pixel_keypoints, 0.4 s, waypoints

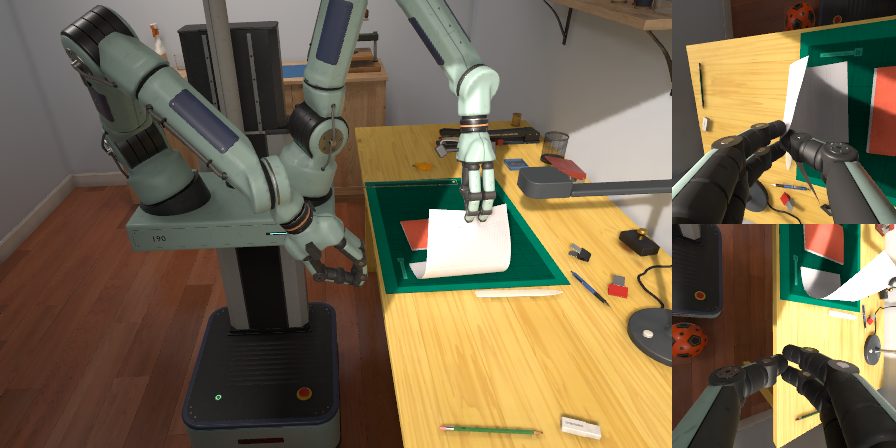R 30 102 965, 53 60 60, 85 -43 -31, 0, tips 0 -6 176, 15 7 178, -15 7 178. L 312 -28 1089, 7 97 22, -8 -21 97, 0, tips 0 7 178, 15 -6 179, -15 -8 179. Camera 1499, -4 -85 -52

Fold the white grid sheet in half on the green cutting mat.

R484523502513577502521571502t500501500i500499500m500499500 L634403512634482508637484508t500496498i500502499m500503499
